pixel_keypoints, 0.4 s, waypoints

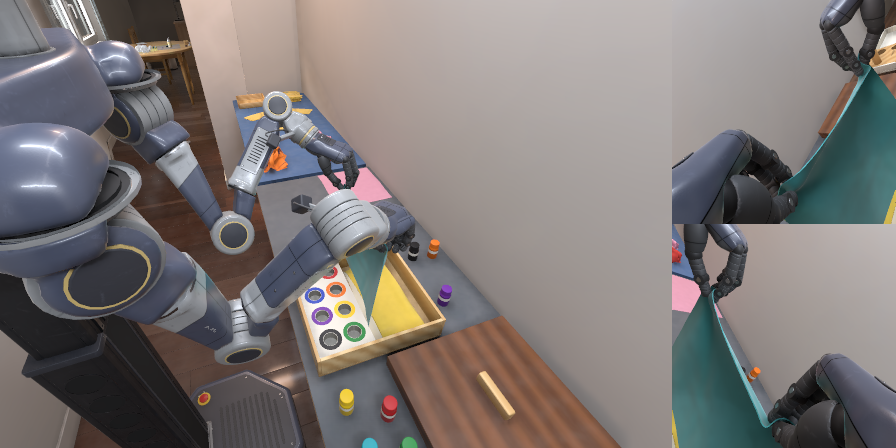R 91 39 609, 16 60 78, 52 -72 45, 0, tips 12 40 123, 21 48 125, 3 47 126, -13 47 122, -27 49 109. L 18 -90 772, 27 81 53, -91 3 42, 0, tips 16 -44 123, 22 -58 126, 4 -53 125, -13 -50 122, -27 -52 109. Base. Camera 750, -1 -78 -63

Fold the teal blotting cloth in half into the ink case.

R543470496544536496548524496t507530484i497479489m502489494r500500500l500500500 L493377496503446497510445497t500488495i499511496m500505498r500500500l500500500 B500500500
